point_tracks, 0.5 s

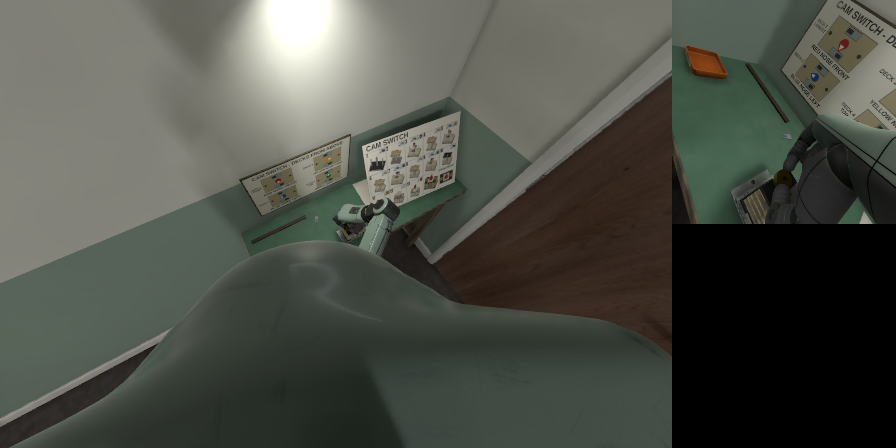R 46 18 993, -2 45 90, -87 -45 20, 11, tips 23 35 128, 23 76 131, 8 55 76, -13 51 68. Camera 965, 0 -45 -89
0: (347.8, 213.7, 0.885)
1: (349.0, 228.8, 0.990)
2: (342.6, 225.5, 0.996)
3: (0.023, 0.035, 0.128)
4: (0.023, 0.076, 0.131)
5: (0.008, 0.055, 0.076)
6: (-0.013, 0.051, 0.068)

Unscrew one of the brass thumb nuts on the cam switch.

0: (348.0, 214.6, 0.884)
1: (347.7, 230.9, 0.986)
2: (345.0, 224.1, 1.000)
3: (0.023, 0.033, 0.128)
4: (0.023, 0.080, 0.131)
5: (0.008, 0.054, 0.084)
6: (-0.013, 0.049, 0.076)
